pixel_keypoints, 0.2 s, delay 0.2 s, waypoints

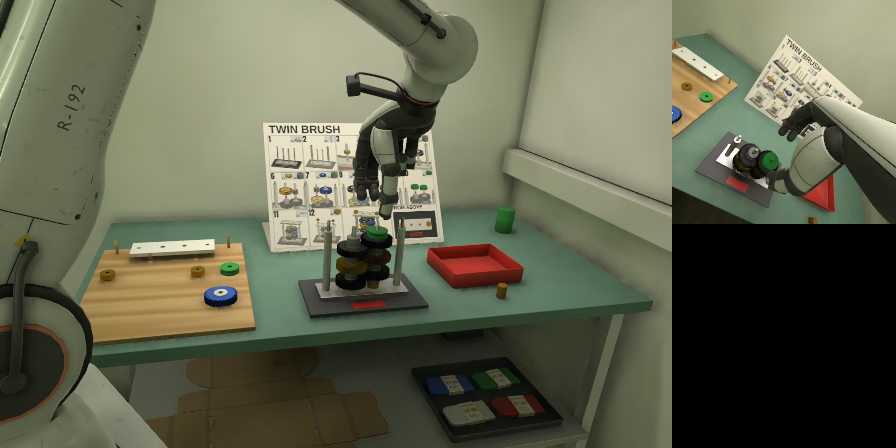R 72 -45 863, -5 93 36, -24 -36 90, 74, tips 21 19 176, 34 114 178, 9 114 178, -14 57 94, -30 56 85. Base. Camera 459, 5 -93 -36

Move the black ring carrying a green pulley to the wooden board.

R547367503550480505534456500t500500500i500500500r500500500l500501499 B501500500
